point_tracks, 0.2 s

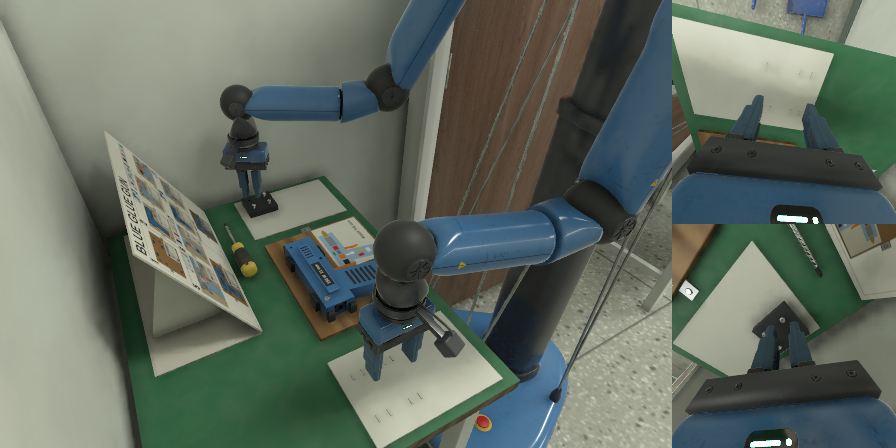R -205 -81 1045, 1 78 62, -100 -2 4, 19. L 85 207 653, 1 78 62, -88 30 -37, 56. Base. Camera 1432, -1 -78 -62
0: (244.0, 145.8, 0.970)
1: (258.9, 189.9, 1.045)
2: (243.1, 189.7, 1.046)
10: (396.7, 306.5, 0.578)
11: (369.4, 369.4, 0.639)
12: (411.0, 348.5, 0.667)
base: (0.000, 0.000, 0.000)

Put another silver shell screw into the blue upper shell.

0: (245.0, 153.1, 0.981)
1: (259.7, 196.4, 1.055)
2: (244.1, 196.1, 1.057)
10: (396.8, 306.5, 0.578)
11: (369.4, 369.4, 0.639)
12: (411.0, 348.5, 0.667)
